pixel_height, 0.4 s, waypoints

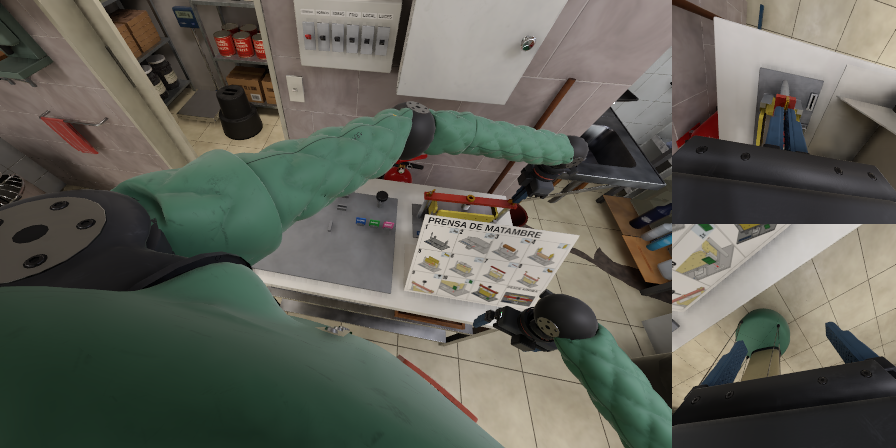R 427 693 94, 0 100 0, 88 0 -48, 110. L 626 668 526, -1 100 2, -18 1 -98, 4. Base. Head 29 57. Camera 854, -1 84 54, 100 1 0

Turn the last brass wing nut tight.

R500333161500500500500 L516198186500560500500 B500500500 E499499
